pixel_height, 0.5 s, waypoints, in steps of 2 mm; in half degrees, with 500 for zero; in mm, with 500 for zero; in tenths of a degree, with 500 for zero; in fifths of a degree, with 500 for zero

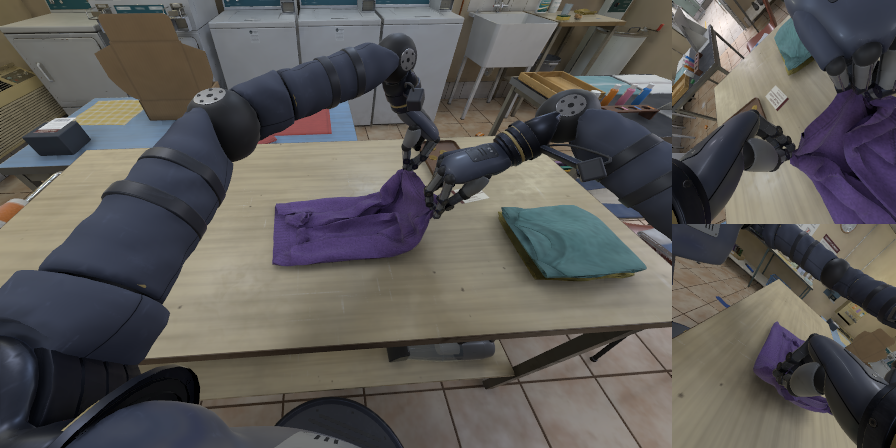R 194 334 337, -23 97 -2, -97 -23 -9, 0, tips 15 46 123, 23 49 125, 2 48 125, -10 43 56, -22 42 51. L 167 343 494, -20 98 -2, -98 -20 -9, 0, tips 15 -46 124, 25 -52 126, 6 -49 124, -10 -43 56, -22 -42 51. Base. Head 18 48. Camera 1311, 0 74 67, 100 0 0

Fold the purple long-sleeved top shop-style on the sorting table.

R428196506501500496500t503520491i497489496m503490494r499499500l500500500 L398152501500500498500t503480491i497512495m499507496r500500500l500500500 B500500500 E500500
